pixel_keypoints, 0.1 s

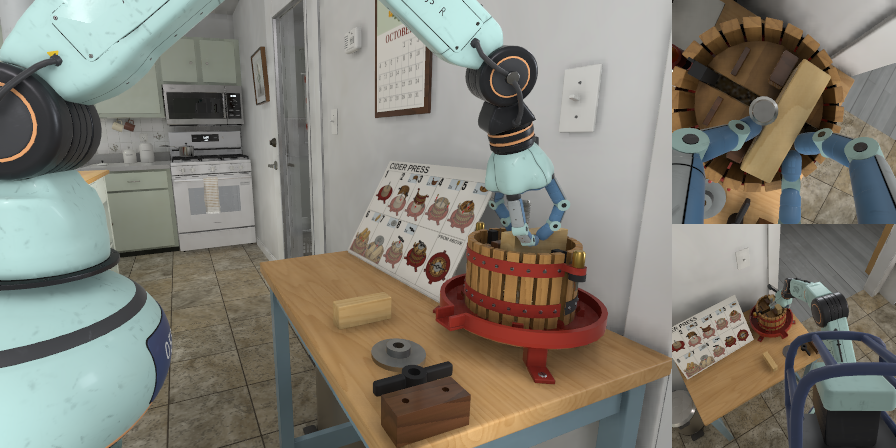R 305 16 623, 35 85 39, 39 25 -89, 28, tips 0 -32 146, 10 14 141, -10 14 141. Base. Camera 351, -2 -97 -22

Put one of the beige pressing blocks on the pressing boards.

R680410499676505512711522484t500496500i515504504m485503504 B500500500
